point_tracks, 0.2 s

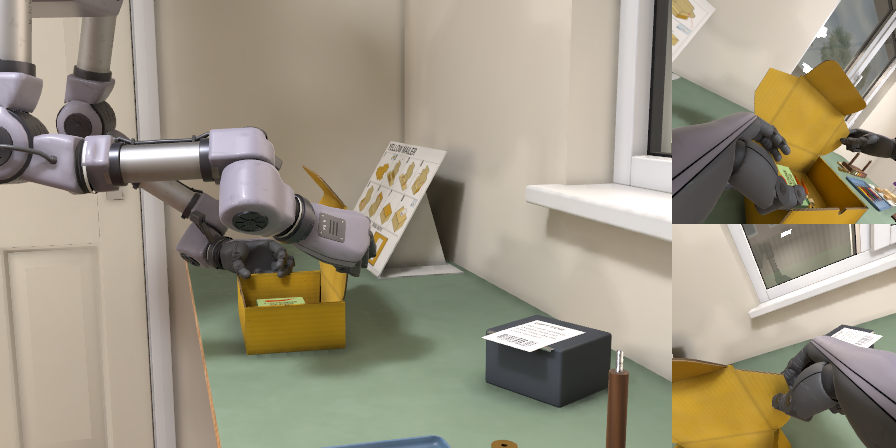R 17 40 1139, 9 44 89, 99 0 -10, 1, tips 15 38 125, 21 54 125, 5 54 126, -11 40 66, -27 37 60. L -127 83 1379, 22 39 -89, -97 21 -15, 44, tips 19 -17 125, 23 -76 125, 5 -76 125, -11 -40 66, -27 -37 60. Base. Camera 1180, -1 -99 -16
0: (339.4, 213.8, 1.032)
1: (339.6, 250.7, 1.140)
2: (354.1, 250.8, 1.138)
3: (0.015, 0.038, 0.125)
4: (0.021, 0.054, 0.125)
5: (0.005, 0.054, 0.126)
6: (-0.011, 0.040, 0.066)
7: (-0.027, 0.037, 0.060)
10: (253.7, 242.1, 1.486)
11: (244.6, 274.2, 1.374)
12: (280.4, 266.1, 1.384)
13: (0.019, -0.017, 0.125)
14: (0.023, -0.076, 0.125)
15: (0.005, -0.076, 0.125)
16: (-0.011, -0.040, 0.066)
17: (-0.027, -0.037, 0.060)
base: (0.000, 0.000, 0.000)

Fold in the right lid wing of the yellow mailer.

0: (325.8, 215.1, 1.032)
1: (330.5, 251.8, 1.140)
2: (344.1, 252.0, 1.137)
3: (0.016, 0.043, 0.123)
4: (0.021, 0.052, 0.125)
5: (0.005, 0.049, 0.124)
6: (-0.011, 0.040, 0.065)
7: (-0.027, 0.038, 0.059)
10: (251.1, 248.0, 1.488)
11: (240.3, 281.4, 1.376)
12: (279.3, 272.6, 1.386)
13: (0.001, -0.011, 0.123)
14: (0.023, -0.077, 0.125)
16: (-0.011, -0.039, 0.066)
17: (-0.027, -0.038, 0.060)
